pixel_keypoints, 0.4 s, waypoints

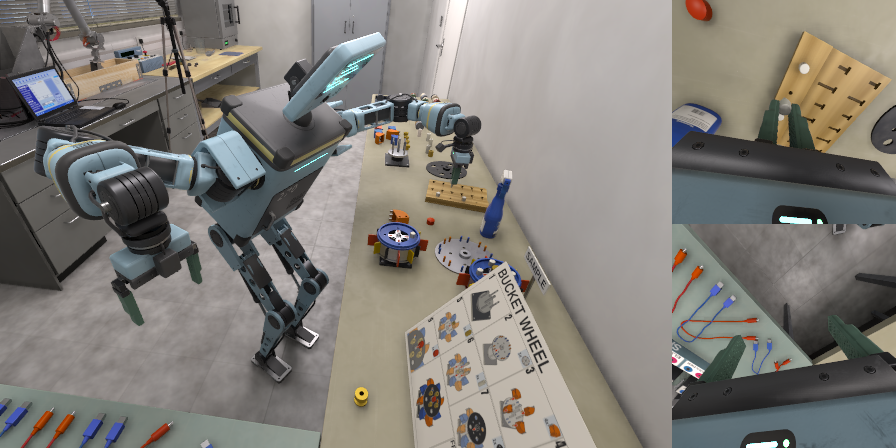R -303 130 621, -3 82 57, 54 -46 70, 110. L 455 -170 1321, -3 82 56, 13 -56 82, 14. Base. Camera 708, 3 -82 -57

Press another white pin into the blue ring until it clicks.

R315527499299640499362575499 L606395411599440412599444420
